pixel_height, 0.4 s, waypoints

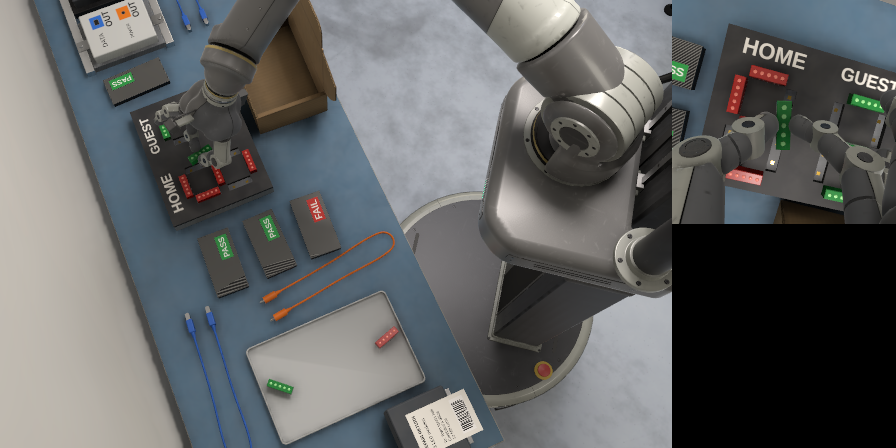R -261 1258 556, -34 92 -19, -58 -5 81, 9, tips 0 -17 175, 30 96 176, 0 15 178, -30 106 171. Camera 1365, 0 95 31, 100 0 0

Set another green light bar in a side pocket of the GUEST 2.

R176109103500518501491t500508497i500500500m500489496r500502499
